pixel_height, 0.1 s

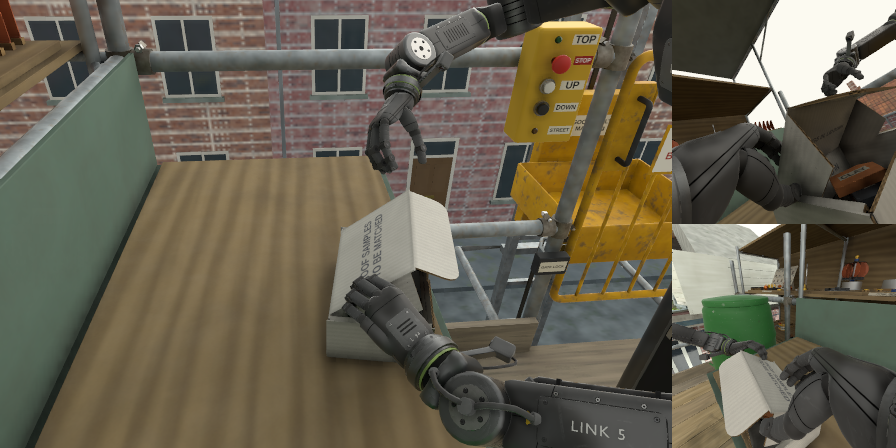R 117 334 686, 33 74 -59, -82 -7 -56, 50, tips 13 8 105, 17 71 105, 3 70 105, -11 71 102, -23 73 92. L 58 442 466, -30 59 75, 53 76 -39, 34, tips 12 -20 104, 18 -69 105, 4 -65 105, -11 -60 102, -23 -62 92. Base. Camera 559, 1 56 83, 100 -1 0

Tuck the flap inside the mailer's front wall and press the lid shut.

R415162235511512509500t500500499i500500500r500500500l500500500 L374306115500500500501t500503501i500502500m500502500r500500500l500500500 B500500500
